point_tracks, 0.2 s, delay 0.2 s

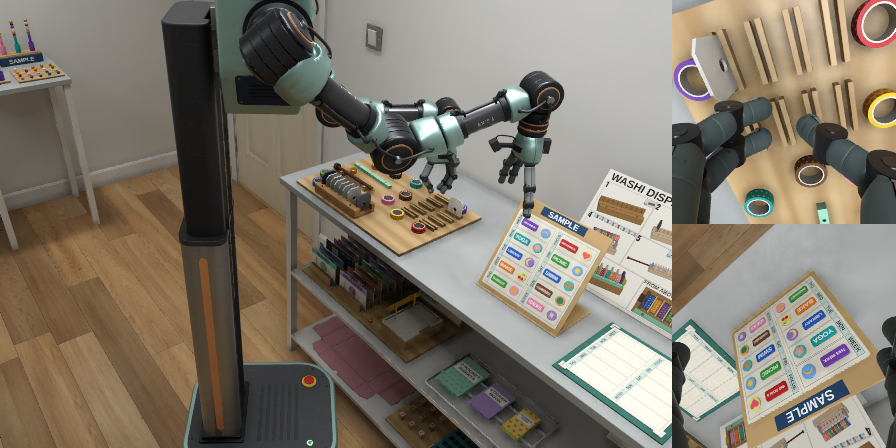R 401 -68 1299, -4 84 54, -5 -55 84, 126, tips 0 -75 146, 12 74 147, -12 74 147. L 297 -107 1726, -4 84 54, -94 15 -29, 16, tips 0 17 146, 12 -16 147, -12 -16 146. Base. Camera 943, 4 -84 -55
0: (527.5, 143.3, 1.234)
1: (526.3, 209.9, 1.238)
2: (506.1, 176.8, 1.360)
3: (0.000, -0.075, 0.146)
4: (0.012, 0.074, 0.147)
5: (-0.012, 0.074, 0.147)
10: (441.0, 149.9, 1.661)
11: (430.0, 187.7, 1.721)
12: (441.0, 186.1, 1.731)
13: (0.000, 0.017, 0.146)
14: (0.012, -0.016, 0.147)
15: (-0.012, -0.016, 0.146)
base: (0.000, 0.000, 0.000)

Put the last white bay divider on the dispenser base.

0: (527.5, 143.4, 1.234)
1: (526.3, 210.0, 1.238)
2: (506.1, 176.8, 1.360)
10: (462.2, 156.7, 1.665)
11: (451.8, 194.9, 1.720)
12: (460.2, 191.4, 1.740)
14: (0.012, -0.016, 0.146)
